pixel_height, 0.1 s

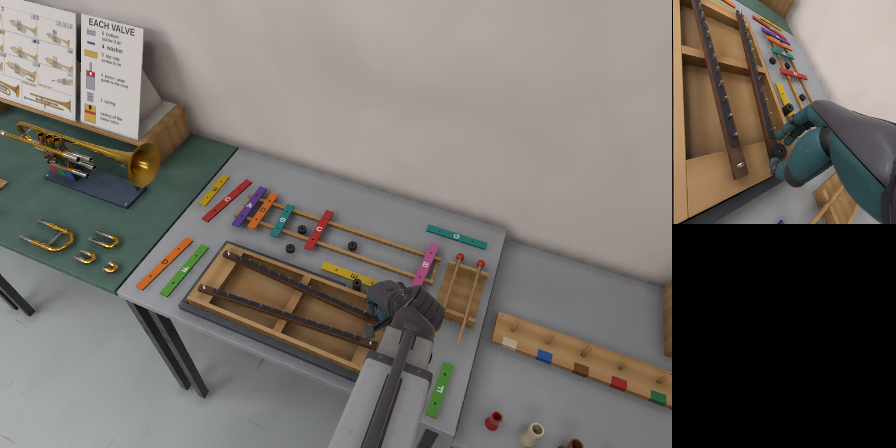R 101 929 516, 1 100 -1, -33 1 94, 28, tips 15 26 122, 24 69 123, 7 69 123, -8 32 78, -18 32 70. Base. Camera 1000, 0 76 65, 100 -1 0

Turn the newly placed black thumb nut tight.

R379317066500449502500t500500500i500500499m500500500r500500499l500500501 B500500500
